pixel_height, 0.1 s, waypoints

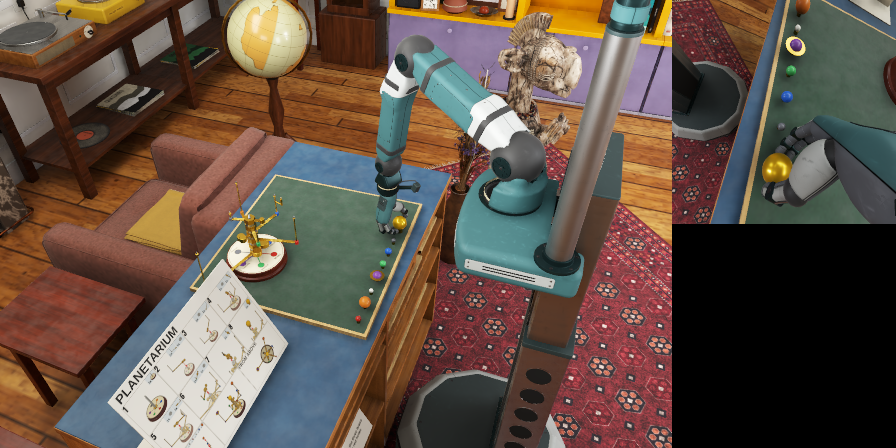R 145 1187 1352, 48 80 36, -63 60 -49, 41, tips 15 18 124, 24 73 125, 6 74 126. Base. Camera 1241, -3 66 75, 100 4 0

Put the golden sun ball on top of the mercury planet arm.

R398221054500499500483t501514498i499496499m500494498 B500500500
